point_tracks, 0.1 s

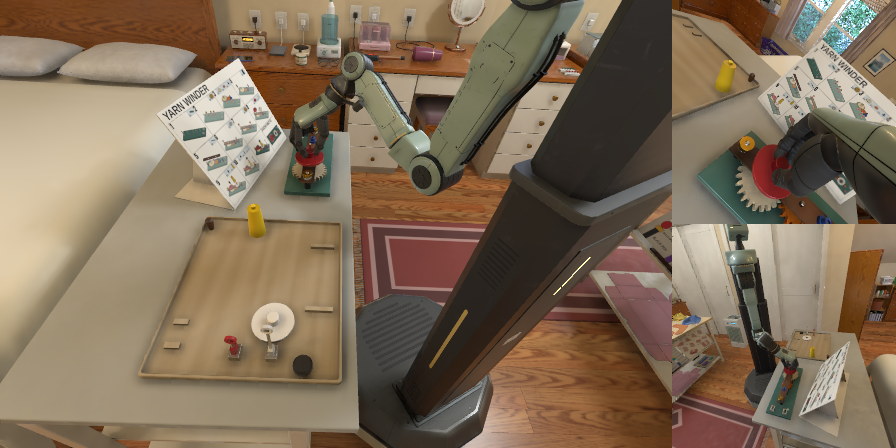R -78 -222 964, -7 71 70, -99 6 -16, 15, tips 19 39 149, 31 73 150, 8 73 149, -13 52 68. Base. Camera 630, 5 -71 -70
0: (309.6, 111.2, 0.880)
1: (314.8, 149.1, 0.966)
2: (303.3, 149.4, 0.961)
3: (0.019, 0.039, 0.149)
4: (0.031, 0.073, 0.150)
5: (0.008, 0.073, 0.149)
6: (-0.013, 0.052, 0.068)
base: (0.000, 0.000, 0.000)

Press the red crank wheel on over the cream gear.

0: (309.7, 112.8, 0.883)
1: (312.5, 150.4, 0.969)
2: (305.7, 150.6, 0.965)
3: (0.024, 0.063, 0.140)
4: (0.028, 0.057, 0.145)
5: (0.007, 0.062, 0.144)
